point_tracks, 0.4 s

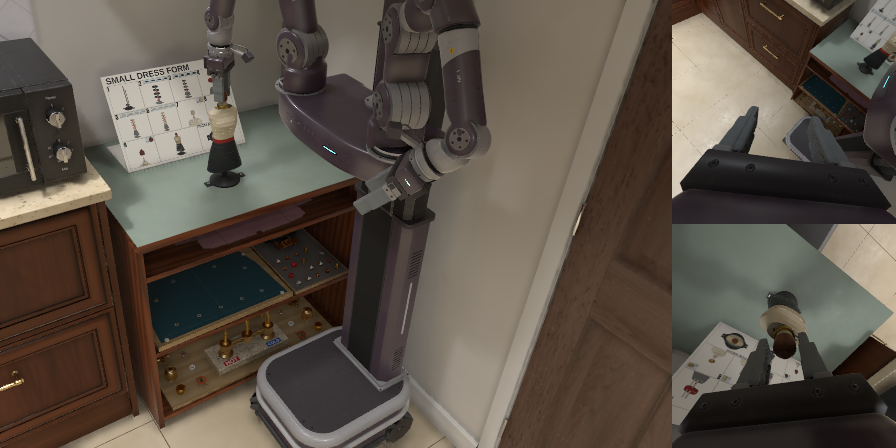R -332 -378 1858, -7 81 58, -20 55 -81, 40. L 62 -54 1208, -73 40 56, 32 -52 79, 69. Base. Camera 1884, 7 -81 -58
0: (219.7, 53.7, 1.789)
1: (224.6, 89.5, 1.882)
2: (217.5, 97.5, 1.834)
10: (418.4, 165.9, 1.142)
11: (374.0, 183.3, 1.244)
12: (360.9, 206.2, 1.173)
base: (0.000, 0.000, 0.000)

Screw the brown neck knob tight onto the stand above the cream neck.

0: (219.6, 53.5, 1.788)
1: (217.6, 89.3, 1.879)
2: (224.6, 97.4, 1.837)
